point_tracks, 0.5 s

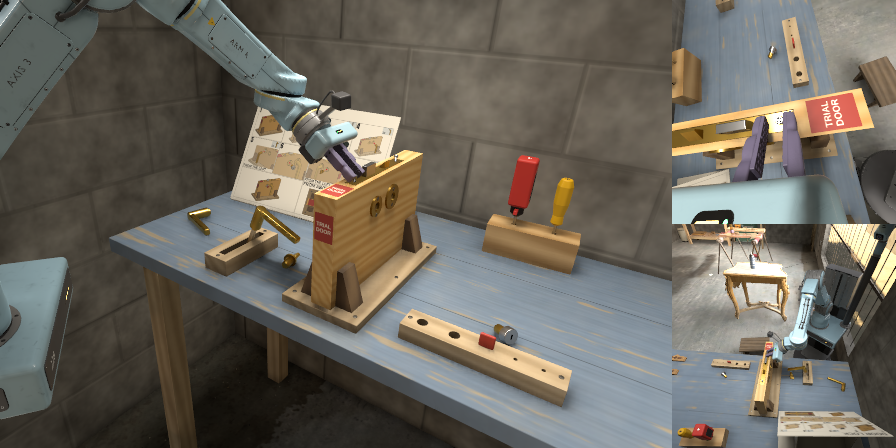R 24 -87 773, 63 77 -12, -55 33 -77, 18. Base. Camera 486, 5 -91 -42
0: (305.0, 120.2, 0.787)
1: (354.6, 169.6, 0.788)
2: (343.0, 175.1, 0.759)
base: (0.000, 0.000, 0.000)

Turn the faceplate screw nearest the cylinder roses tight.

0: (295.3, 103.1, 0.780)
1: (345.4, 153.0, 0.781)
2: (333.3, 157.9, 0.752)
